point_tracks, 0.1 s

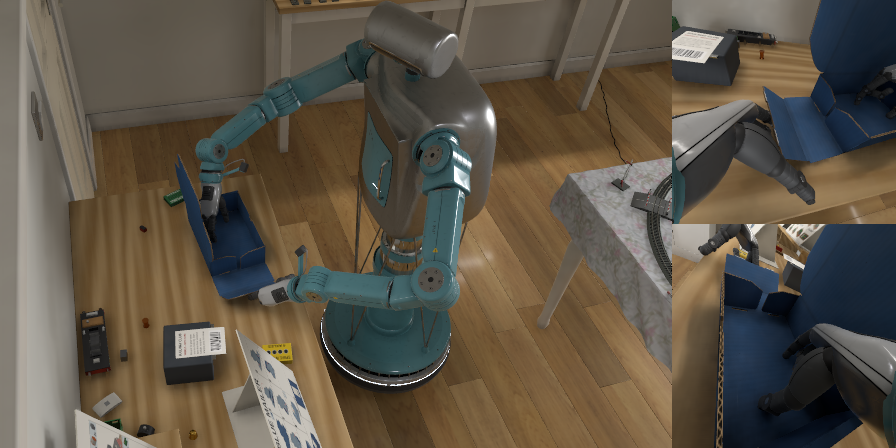R -327 14 1973, 14 73 67, -28 67 -69, 47, tips 16 3 124, 16 87 125, 6 44 72. L -169 164 1820, -15 -6 99, 89 -45 11, 72, tips 15 12 123, 15 -106 123, 6 -44 74. Base. Camera 1453, 7 -70 -71
0: (207.7, 195.6, 1.893)
1: (223.3, 220.0, 1.996)
2: (214.0, 236.2, 1.950)
3: (0.016, 0.003, 0.124)
4: (0.016, 0.087, 0.125)
5: (0.006, 0.044, 0.072)
10: (272.7, 293.5, 1.701)
11: (285.9, 278.3, 1.825)
12: (254.0, 294.4, 1.815)
13: (0.015, 0.012, 0.123)
14: (0.015, -0.106, 0.123)
15: (0.006, -0.044, 0.074)
base: (0.000, 0.000, 0.000)

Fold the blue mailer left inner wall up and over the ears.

0: (209.4, 200.1, 1.912)
1: (224.9, 224.6, 2.013)
2: (216.2, 239.8, 1.969)
3: (0.015, 0.008, 0.125)
4: (0.015, 0.088, 0.125)
10: (269.6, 286.8, 1.706)
11: (283.6, 273.2, 1.830)
12: (251.8, 289.3, 1.820)
13: (0.016, 0.013, 0.123)
14: (0.016, -0.106, 0.124)
